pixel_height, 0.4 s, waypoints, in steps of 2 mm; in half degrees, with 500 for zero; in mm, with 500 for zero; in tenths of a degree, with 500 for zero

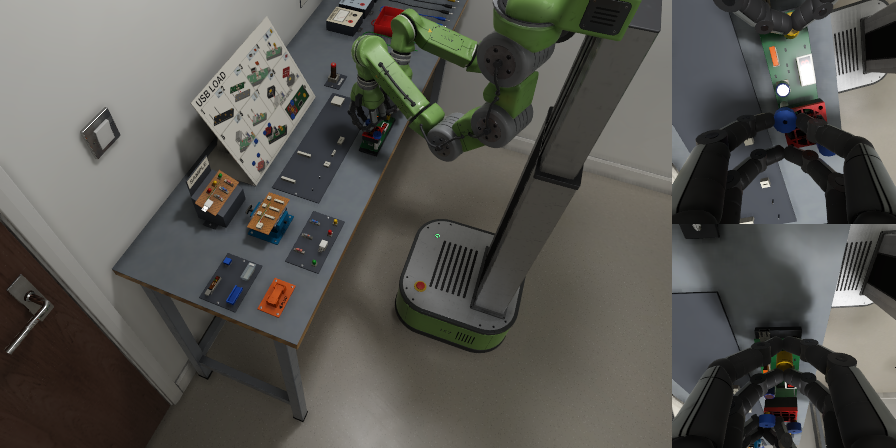R 161 1093 1227, -15 94 -32, 92 1 -40, 0, tips 18 -7 146, 18 6 146, -18 5 145, -18 -8 145. L 83 1064 1128, 1 100 0, 79 -1 -62, 18, tips 18 18 146, 18 -16 146, -18 -6 142, -18 7 142. Base. Camera 1997, 0 81 58, 100 1 0

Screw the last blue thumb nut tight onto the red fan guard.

R389110447501500498500t500503499i500497499m500496500r500503500 L362120466500586500485t500487495i500516494m500506497r500493497 B500500500
